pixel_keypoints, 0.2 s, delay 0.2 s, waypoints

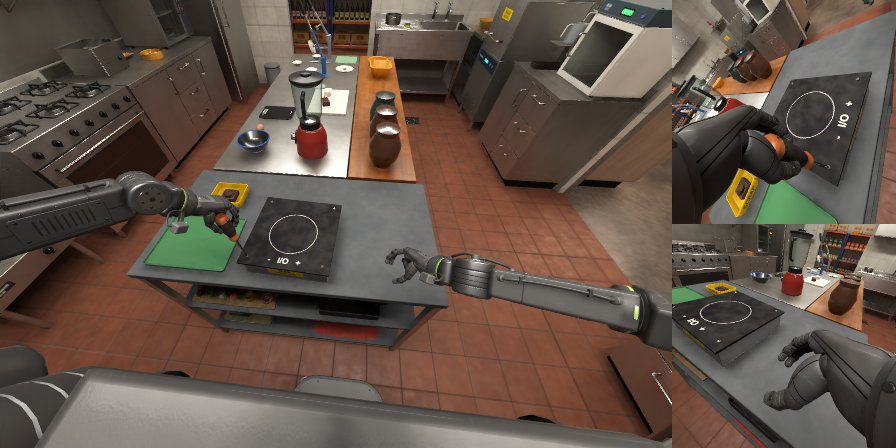R 153 125 601, -52 57 64, -11 -78 61, 44, tips 13 11 105, 20 68 105, 6 68 105, -8 34 55, -18 33 50. L -290 5 596, -2 63 77, -66 57 -49, 25, tips 13 -19 104, 20 -56 105, 5 -57 105, -9 -36 47, -18 -35 43. Base. Head 6 52. Camera 721, 0 -62 -78

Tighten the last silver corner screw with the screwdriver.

R590534502559587496553550505t499500500i500500500r500500499l500500500 L371452502385503517397498490t502480494i499509497m499511497r500500500l501501501 B501500500
